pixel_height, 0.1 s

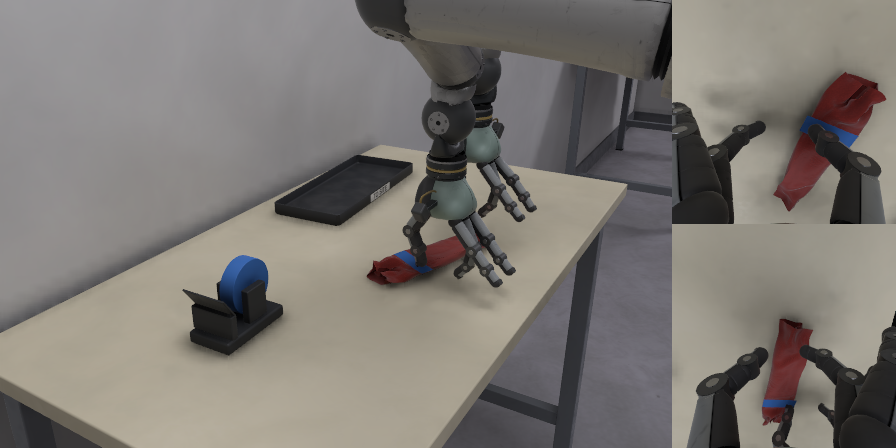R 224 439 1114, 0 100 1, 81 0 -59, 36, tips 0 -28 145, 23 102 129, 0 26 146, -23 101 131. L 157 477 962, 0 100 0, -79 0 61, 49, tips 0 37 144, 23 -101 131, 0 -29 146, -23 -101 131. Base. Camera 510, -1 39 92, 100 2 0

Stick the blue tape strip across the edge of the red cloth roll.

R468204071500500500501t500500500i500500500m500500500r500502498 L440258041500500500493t500493500i500498498m500500500r500498498 B500500500
